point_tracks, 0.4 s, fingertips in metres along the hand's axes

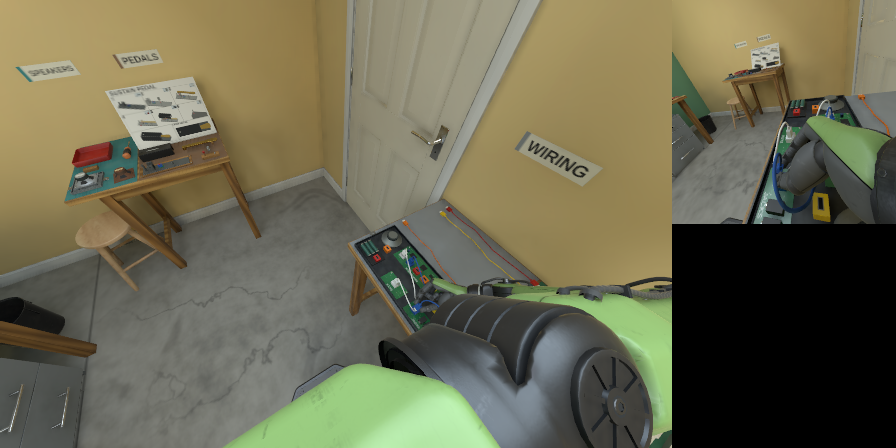R 259 247 683, -62 69 36, -42 -68 60, 2, tips 14 35 125, 15 60 126, 7 45 62, -10 43 56. Base. Head -29 52. Camera 738, 0 -62 -78
0: (452.0, 280.1, 0.640)
1: (422.4, 307.2, 0.676)
2: (417.7, 300.7, 0.689)
3 thumb: (0.014, 0.035, 0.125)
4 index: (0.015, 0.060, 0.126)
5 middle: (0.007, 0.045, 0.062)
6 ring: (-0.010, 0.043, 0.056)
base: (0.000, 0.000, 0.000)
head: (-0.500, 0.899)

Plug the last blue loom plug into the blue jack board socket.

0: (447.4, 277.1, 0.641)
1: (421.9, 306.3, 0.680)
2: (417.3, 300.8, 0.693)
3 thumb: (0.018, 0.050, 0.120)
4 index: (0.018, 0.044, 0.120)
5 middle: (0.007, 0.045, 0.063)
6 ring: (-0.010, 0.042, 0.056)
